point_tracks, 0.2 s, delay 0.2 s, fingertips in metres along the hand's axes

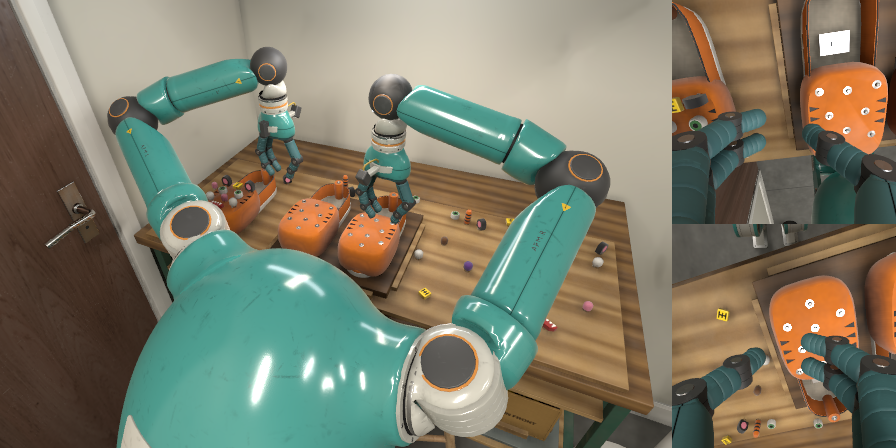R 96 -23 820, 3 78 62, -79 -36 49, 29, tips 0 -24 145, 12 22 146, -12 22 146. L -125 -125 957, 3 78 62, 82 34 -47, 30, tips 0 24 145, 12 -23 146, -12 -23 146. Base. Camera 678, -3 -78 -62
0: (386.4, 158.0, 0.745)
1: (394.2, 215.8, 0.808)
2: (373.0, 207.1, 0.832)
3 thumb: (0.000, -0.024, 0.145)
4 index: (0.012, 0.022, 0.146)
5 middle: (-0.012, 0.022, 0.146)
10: (274.6, 120.4, 0.883)
11: (289.0, 172.2, 0.945)
12: (272.7, 166.1, 0.969)
13 thumb: (0.000, 0.024, 0.145)
14 index: (0.012, -0.023, 0.146)
15 middle: (-0.012, -0.023, 0.146)
base: (0.000, 0.000, 0.000)

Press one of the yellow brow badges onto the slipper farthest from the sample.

0: (408.3, 193.4, 0.749)
1: (414.5, 248.0, 0.812)
2: (392.7, 238.5, 0.836)
4 index: (0.012, 0.023, 0.146)
5 middle: (-0.012, 0.023, 0.146)
10: (275.2, 120.4, 0.883)
11: (289.5, 172.2, 0.945)
12: (273.0, 166.1, 0.969)
13 thumb: (0.000, 0.024, 0.146)
